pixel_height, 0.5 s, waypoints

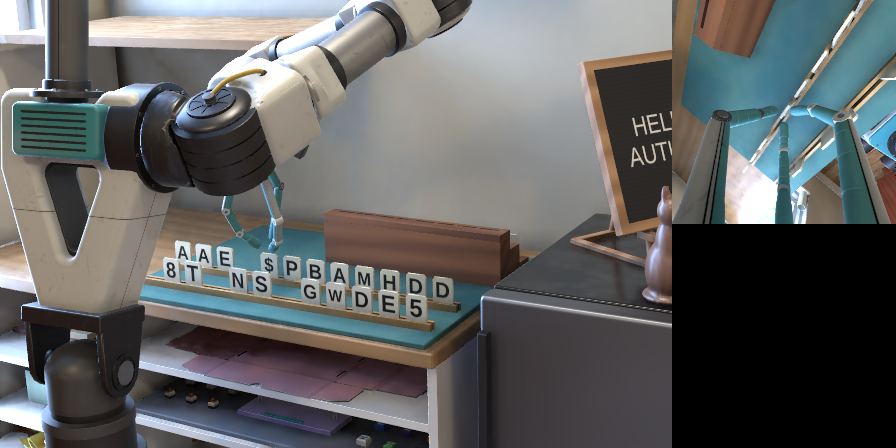R -141 528 1823, 8 94 32, -48 32 -82, 21, tips 0 -17 200, 14 9 200, -15 8 199. Base. Camera 615, -1 27 96, 100 5 0

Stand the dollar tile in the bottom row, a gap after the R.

R266257055487502509499t500500500i500500500m500501501 B500500500
